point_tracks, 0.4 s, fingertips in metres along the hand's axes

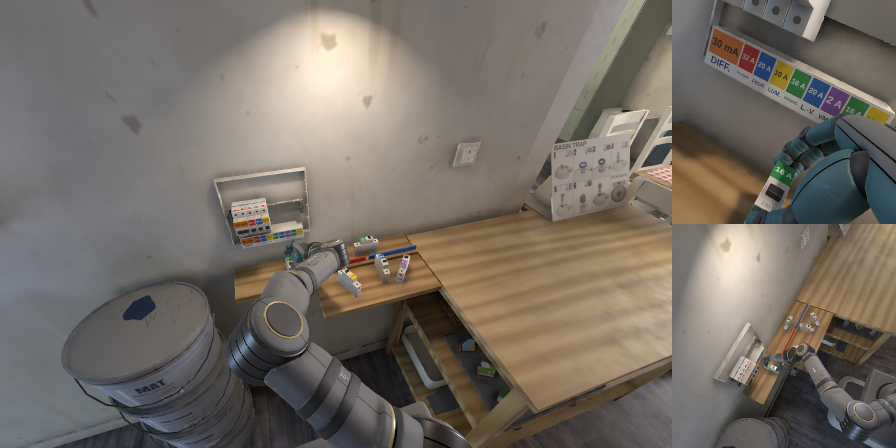R -137 115 821, -47 65 60, -33 -76 56, 40, tips 14 14 105, 18 67 105, 3 67 105. Base. Head -17 38. Camera 1526, 0 -78 -62
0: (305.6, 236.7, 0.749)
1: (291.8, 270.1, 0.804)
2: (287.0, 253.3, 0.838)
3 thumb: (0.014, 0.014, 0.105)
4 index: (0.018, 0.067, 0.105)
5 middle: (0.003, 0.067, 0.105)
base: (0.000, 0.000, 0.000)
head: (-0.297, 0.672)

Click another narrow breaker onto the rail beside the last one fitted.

0: (308.3, 244.9, 0.703)
1: (291.0, 267.9, 0.783)
2: (287.9, 252.9, 0.799)
3 thumb: (0.014, 0.026, 0.103)
4 index: (0.018, 0.060, 0.104)
5 middle: (0.003, 0.061, 0.104)
head: (-0.294, 0.671)
